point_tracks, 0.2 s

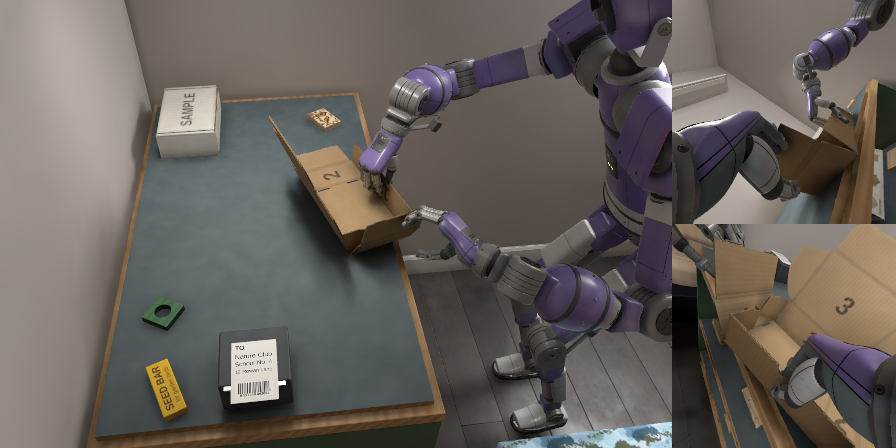R 105 -79 1360, 6 72 69, -74 50 -45, 0, tips 22 38 124, 20 50 125, 5 46 121, -11 42 119. L 163 27 1167, -77 16 62, 27 96 9, 49, tips 15 -14 124, 21 -79 125, 4 -79 125, -12 -80 122. Base. Camera 1796, 0 -72 -69
0: (379.5, 147.2, 1.277)
1: (383.1, 187.1, 1.364)
2: (377.1, 191.1, 1.355)
3: (0.022, 0.038, 0.124)
4: (0.020, 0.050, 0.125)
5: (0.005, 0.046, 0.121)
6: (-0.011, 0.042, 0.119)
10: (471.4, 227.1, 1.093)
11: (421.1, 253.1, 1.171)
12: (412.1, 219.8, 1.164)
13: (0.015, -0.014, 0.124)
14: (0.021, -0.079, 0.125)
15: (0.004, -0.079, 0.125)
16: (-0.012, -0.080, 0.122)
base: (0.000, 0.000, 0.000)

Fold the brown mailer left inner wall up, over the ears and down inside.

0: (379.0, 154.5, 1.289)
1: (383.3, 193.0, 1.377)
2: (377.3, 197.2, 1.368)
3: (0.022, 0.078, 0.100)
4: (0.019, 0.026, 0.112)
5: (0.005, 0.041, 0.119)
10: (460.9, 217.1, 1.104)
11: (411.0, 241.1, 1.183)
12: (402.7, 207.9, 1.174)
14: (0.021, -0.079, 0.126)
15: (0.004, -0.080, 0.125)
